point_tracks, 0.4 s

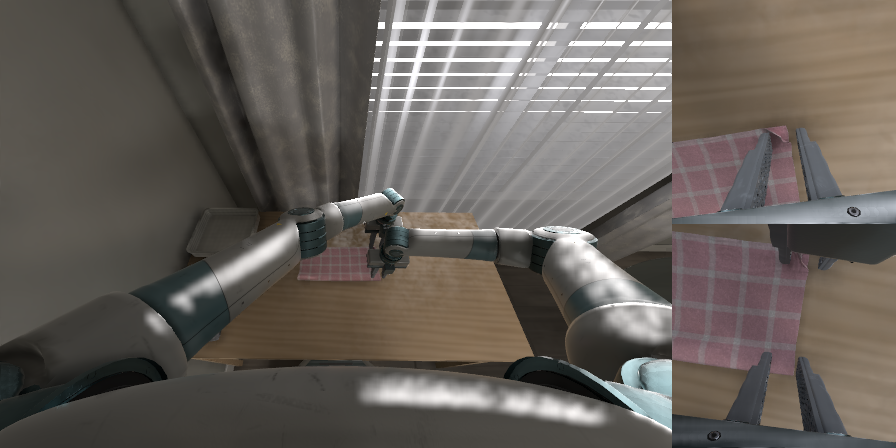R 159 190 845, -5 54 84, 100 3 4, 30. L 164 90 919, -4 62 79, 100 2 3, 30. Base. Head 0 54. Camera 1591, 0 -58 -82
0: (384.7, 260.5, 0.745)
1: (370.6, 273.1, 0.844)
2: (383.7, 273.3, 0.847)
10: (380.7, 227.3, 0.825)
11: (381.0, 245.0, 0.920)
12: (368.9, 244.8, 0.918)
base: (0.000, 0.000, 0.000)
head: (-0.002, 0.951)

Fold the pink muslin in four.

0: (384.5, 260.9, 0.746)
1: (370.5, 273.4, 0.846)
2: (383.6, 273.6, 0.848)
10: (379.1, 227.3, 0.825)
11: (379.0, 245.1, 0.920)
12: (367.0, 244.8, 0.918)
